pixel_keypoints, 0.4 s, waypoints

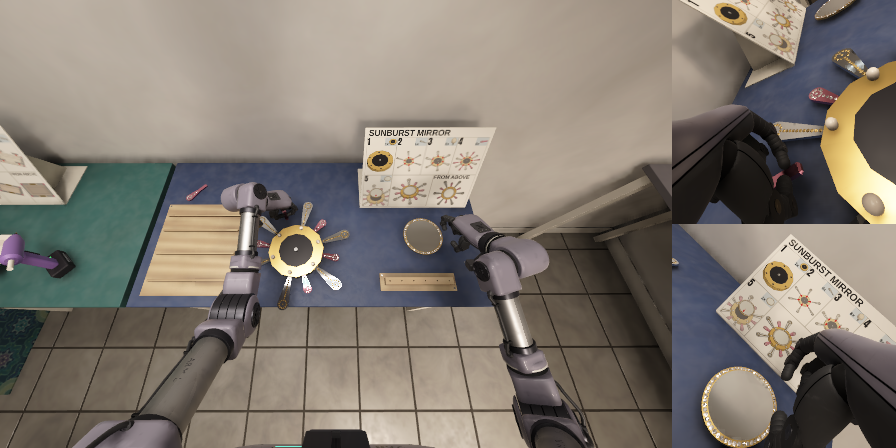R 350 37 697, -4 29 96, -25 -93 27, 20, tips 16 22 108, 23 71 109, 5 43 74, -11 40 66, -27 38 60. L -188 -33 847, 0 41 91, -85 48 -22, 1, tips 15 -34 108, 22 -55 110, 5 -45 62, -12 -43 56, -28 -40 51. Base. Head 0 66. Camera 786, 0 -41 -91

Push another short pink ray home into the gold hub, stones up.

R634500500612524502609509498t500500501i500500500m500500500r500501499l500500500 L444467532450490530452489527t503492495i499508495m500500500r500500500l500500500 B500500500
